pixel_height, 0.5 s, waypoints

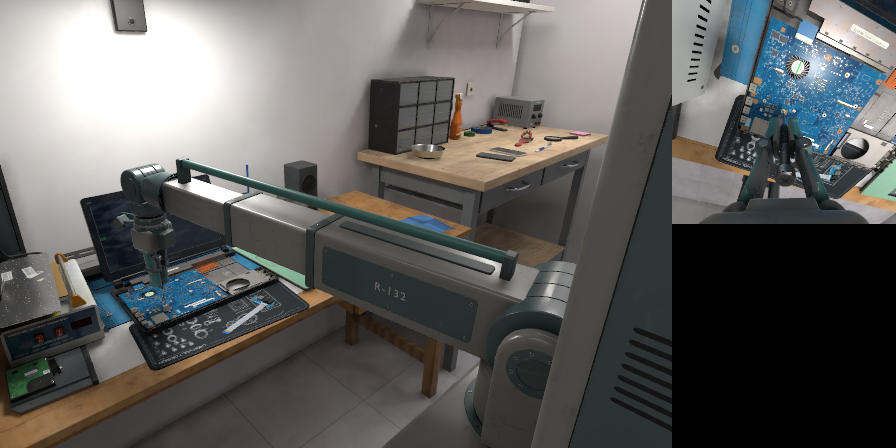R -397 487 851, -4 100 4, 39 -2 92, 10. Base. Camera 576, 0 38 92, 100 -1 0

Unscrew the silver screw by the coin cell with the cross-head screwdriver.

R158280083500500500491
